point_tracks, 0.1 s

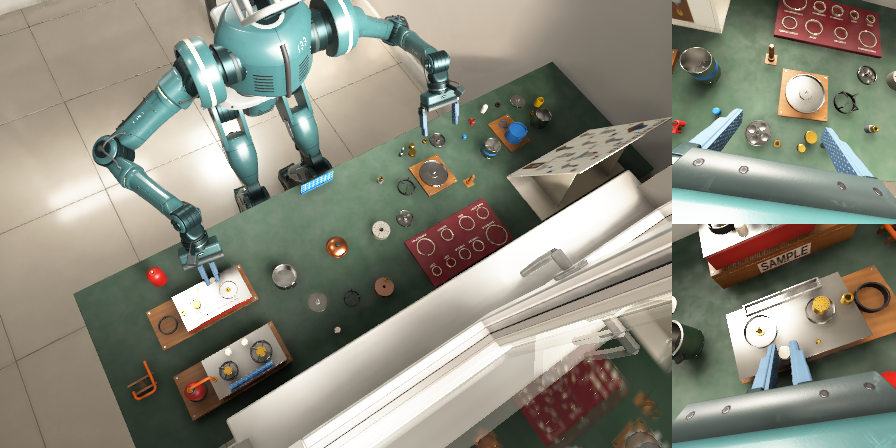R -352 156 1251, 16 82 55, -91 34 -23, 17. L 343 -323 1456, 17 80 57, -89 38 -26, 110. Base. Camera 1299, 9 -39 -92
0: (196.7, 244.6, 1.185)
1: (217.2, 275.6, 1.255)
2: (204.6, 280.4, 1.247)
10: (437.4, 89.8, 1.388)
11: (422.4, 131.6, 1.440)
12: (455.0, 119.0, 1.473)
base: (0.000, 0.000, 0.000)

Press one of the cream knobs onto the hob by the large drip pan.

0: (197.1, 245.5, 1.191)
1: (214.8, 277.4, 1.259)
2: (207.9, 280.0, 1.255)
10: (437.4, 89.9, 1.388)
11: (422.3, 131.6, 1.440)
12: (455.0, 119.1, 1.473)
